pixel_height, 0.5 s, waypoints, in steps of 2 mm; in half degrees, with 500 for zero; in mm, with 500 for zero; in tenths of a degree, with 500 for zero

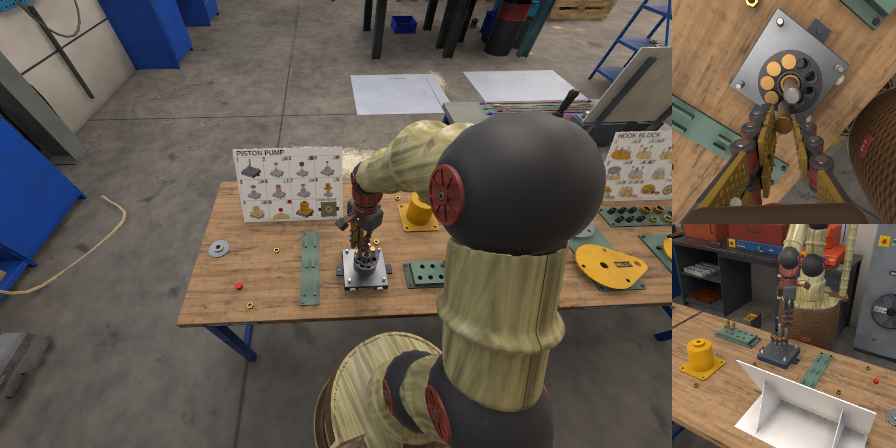R 78 695 457, 0 100 0, 65 0 -76, 17. Base. Camera 1734, 0 79 61, 100 0 0

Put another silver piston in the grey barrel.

R359249502500500500492 B500500500
